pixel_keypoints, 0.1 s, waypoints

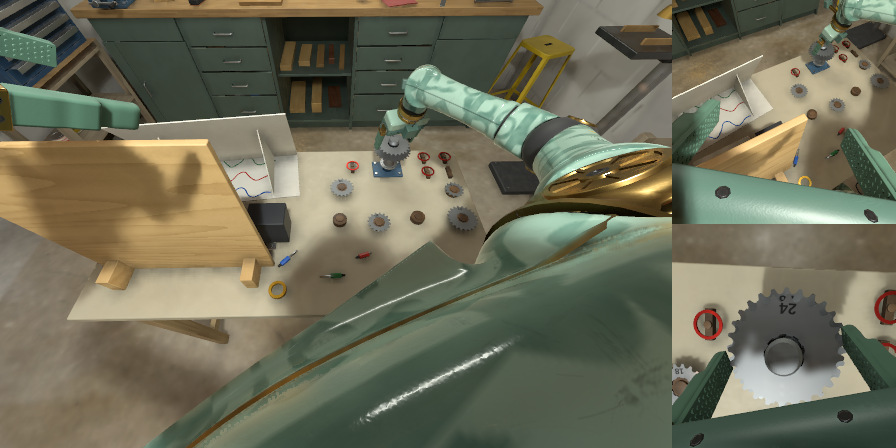R 178 -254 744, -9 26 96, 96 -25 16, 99. L -227 -125 211, 38 -27 88, 80 57 -18, 110. Base. Camera 620, 0 -53 -85

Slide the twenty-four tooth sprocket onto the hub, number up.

R570340513540384512572374510 L061182497 B500500500
